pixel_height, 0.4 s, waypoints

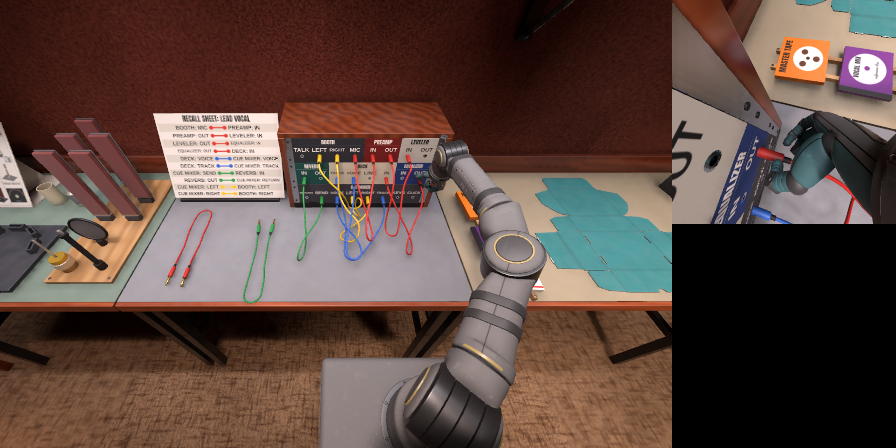R 283 568 677, -48 64 60, 75 65 -10, 14, tips 14 21 90, 14 57 92, 5 38 66. Base. Head 0 49. Camera 710, 0 75 66, 100 0 0

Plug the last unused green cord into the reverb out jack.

R435187187500500500499t500500500i500500500m500499497 B500500500
